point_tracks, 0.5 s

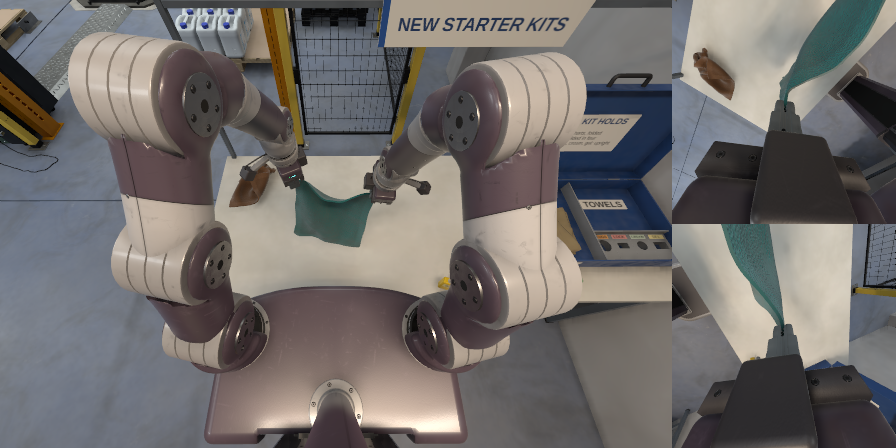R 108 -83 737, -7 16 98, 7 -98 17, 2. L -112 -110 705, 3 33 94, 40 86 -32, 3. Base. Head 0 62. Camera 1829, 0 -47 -88
0: (385.2, 178.4, 0.619)
1: (374.0, 196.7, 0.735)
2: (374.4, 188.8, 0.739)
10: (283.0, 155.1, 0.592)
11: (294.1, 184.7, 0.702)
12: (291.0, 177.8, 0.709)
base: (0.000, 0.000, 0.000)
head: (-0.001, 1.084)

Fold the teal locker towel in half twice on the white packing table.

0: (386.8, 167.5, 0.608)
1: (377.0, 192.8, 0.720)
2: (376.7, 186.0, 0.726)
10: (280.2, 160.2, 0.601)
11: (290.4, 188.5, 0.711)
12: (290.0, 181.9, 0.718)
